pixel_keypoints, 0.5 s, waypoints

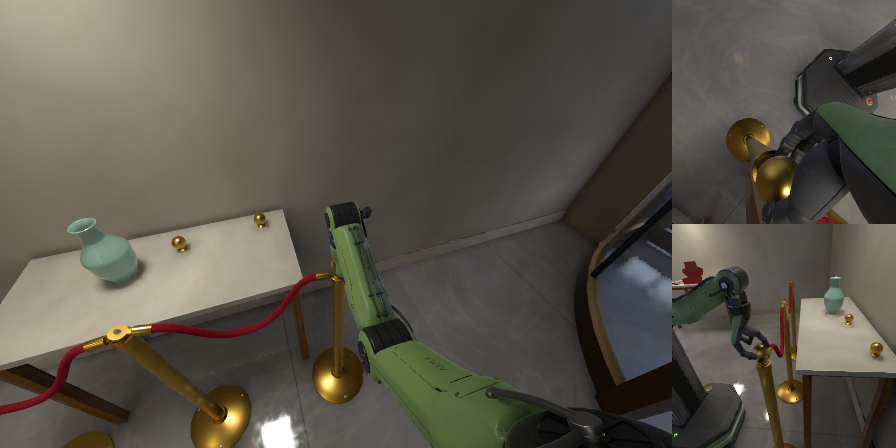R 13 121 772, -28 22 93, 36 93 -11, 44, tips 14 16 125, 24 75 125, 6 75 125, -10 43 56. Base. Camera 1547, 0 -74 -67

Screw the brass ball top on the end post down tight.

R518553501500546498506569501t502514498i499492499m500494499r500499500 B499500500
